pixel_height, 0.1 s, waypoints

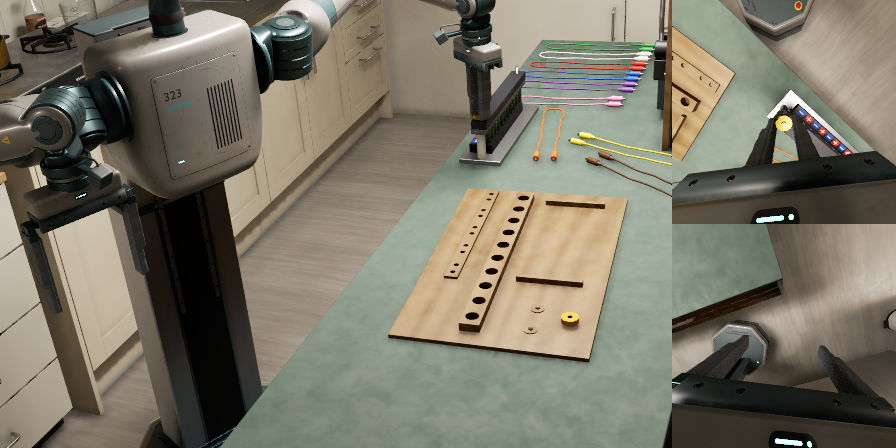R -429 692 1204, 0 100 0, -79 0 -62, 128. L 236 834 2057, 0 100 0, -43 0 90, 29. Base. Camera 960, -5 47 88, 99 11 0

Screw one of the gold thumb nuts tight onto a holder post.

R097282268500500500500 L478111126500601500471 B499500500
